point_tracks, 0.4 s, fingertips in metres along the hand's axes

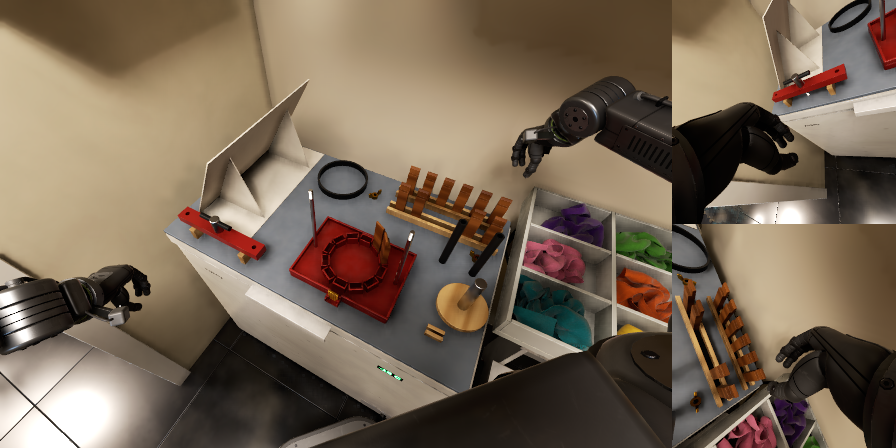R 402 -122 653, 11 70 71, 3 -72 70, 28, tips 13 19 104, 20 59 106, 6 60 105, -9 34 55, -18 32 50. L -364 137 561, 0 61 79, 11 79 -60, 14, tips 12 -26 104, 20 -53 105, 6 -53 106, -9 -33 56, -18 -33 50. Base. Head -17 52. Camera 721, 0 -61 -79
0: (543.4, 112.8, 0.568)
1: (526.8, 172.6, 0.636)
2: (518.0, 159.7, 0.669)
3 thumb: (0.013, 0.019, 0.104)
4 index: (0.020, 0.059, 0.106)
5 middle: (0.006, 0.060, 0.105)
6 ring: (-0.009, 0.034, 0.055)
7 little: (-0.018, 0.032, 0.050)
10: (97.7, 265.0, 0.466)
11: (135.3, 306.3, 0.551)
12: (140.6, 288.9, 0.571)
13 thumb: (0.012, -0.026, 0.104)
14 index: (0.020, -0.053, 0.105)
15 middle: (0.006, -0.053, 0.106)
16 ring: (-0.009, -0.033, 0.056)
17 little: (-0.018, -0.033, 0.050)
base: (0.000, 0.000, 0.000)
head: (-0.290, 0.913)

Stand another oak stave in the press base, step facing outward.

0: (522.6, 166.4, 0.636)
1: (505.0, 213.6, 0.711)
2: (506.5, 200.0, 0.739)
4 index: (0.020, 0.059, 0.105)
6 ring: (-0.009, 0.033, 0.055)
10: (97.7, 265.0, 0.466)
11: (135.3, 306.4, 0.551)
12: (140.6, 288.7, 0.572)
13 thumb: (0.012, -0.025, 0.105)
15 middle: (0.006, -0.052, 0.106)
17 little: (-0.017, -0.033, 0.050)
head: (-0.288, 0.913)
